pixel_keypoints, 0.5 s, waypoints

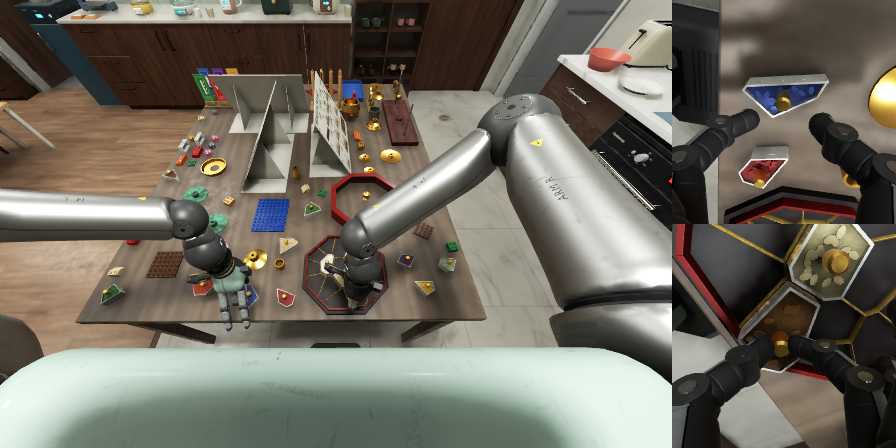R 61 203 663, 3 51 86, 36 -81 47, 8, tips 0 -16 144, 23 77 145, 0 10 146, -23 77 145. L -268 189 652, 0 58 81, -12 -81 58, 36, tips 0 28 145, 23 -102 129, 0 -26 146, -23 -102 129. Base. Head 0 56. Camera 724, 0 -56 -83

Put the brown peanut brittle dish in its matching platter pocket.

R522584505519605507521597501t500509497i500500500m500487494r500500500 L393571506410585501408609509t500499500i500500500m500501500r500500500 B500500500 E501499
